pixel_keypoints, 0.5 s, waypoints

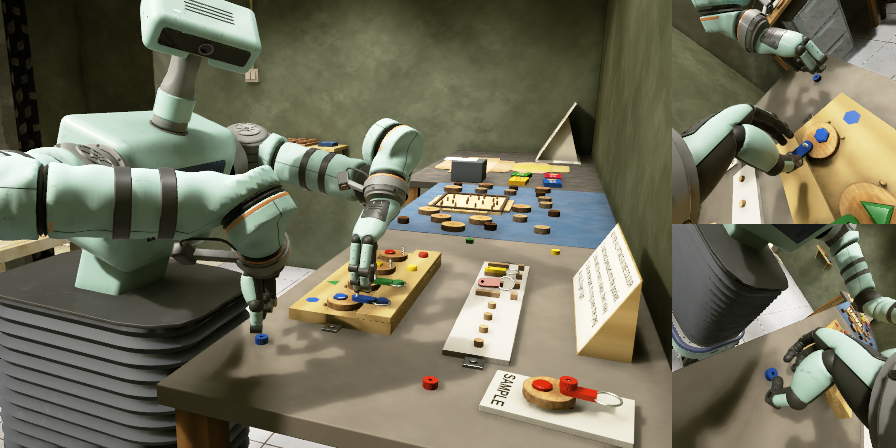R -96 131 729, -1 97 23, 5 -23 97, 14, tips 14 20 91, 14 58 91, 5 36 62. L 43 79 801, -1 97 23, 30 -22 93, 24, tips 13 -21 105, 20 -58 106, 6 -57 105. Base. Camera 1118, 1 -97 -23

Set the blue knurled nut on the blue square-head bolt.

R423545511423689506429670512t500500499i500501500m500500500 L531457500533574503524591497t500500500i500500500m500500500 B500500500
